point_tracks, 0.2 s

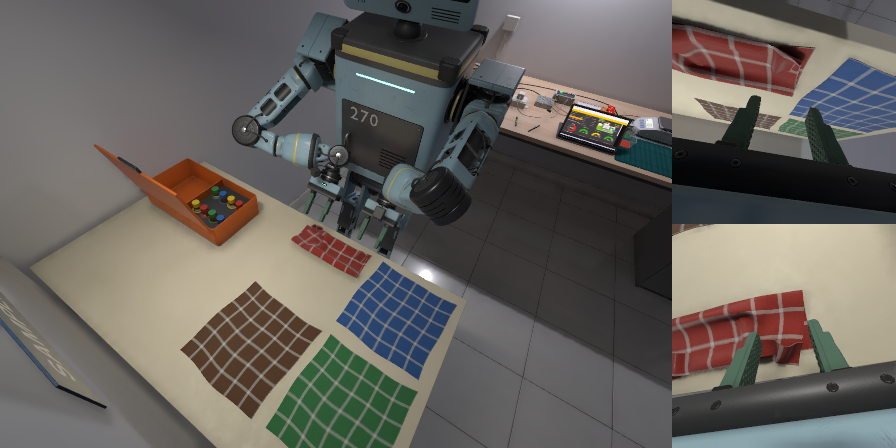R -73 -33 1032, -41 90 15, -84 -44 32, 51. L 103 52 971, -42 90 15, 84 44 -32, 50. Base. Camera 831, 6 -67 -74
0: (327.8, 180.5, 1.013)
1: (322.2, 217.9, 1.020)
2: (304.8, 208.8, 1.043)
10: (384.2, 205.3, 0.953)
11: (377.3, 244.7, 0.960)
12: (357.9, 234.5, 0.982)
base: (0.000, 0.000, 0.000)

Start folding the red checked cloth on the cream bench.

0: (327.8, 178.1, 1.003)
1: (322.6, 215.9, 1.013)
2: (304.9, 206.8, 1.036)
10: (384.5, 203.0, 0.942)
11: (377.8, 242.8, 0.952)
12: (358.3, 232.5, 0.974)
